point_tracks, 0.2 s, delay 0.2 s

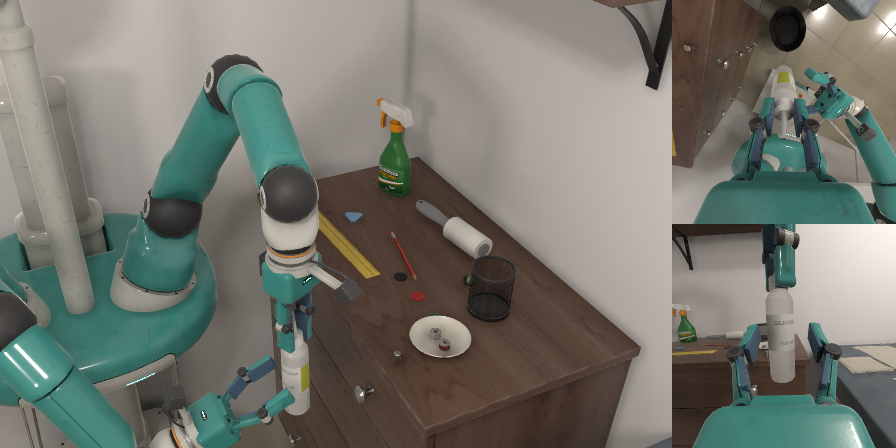R -88 230 1059, 83 -56 8, 41 51 -76, 62. L -59 157 1032, 0 84 55, -62 43 -66, 24. Camera 899, 0 -84 -55
0: (205.8, 427.2, 1.049)
1: (265.3, 361.7, 1.090)
2: (284.9, 399.2, 1.028)
10: (291.0, 265.3, 0.966)
11: (283.2, 341.2, 1.017)
12: (303.7, 324.8, 1.046)

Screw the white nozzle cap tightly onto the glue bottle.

0: (205.9, 426.9, 1.049)
1: (265.3, 361.4, 1.090)
2: (284.9, 398.8, 1.028)
10: (337.1, 231.8, 1.043)
11: (335.7, 304.1, 1.094)
12: (338.7, 289.5, 1.124)
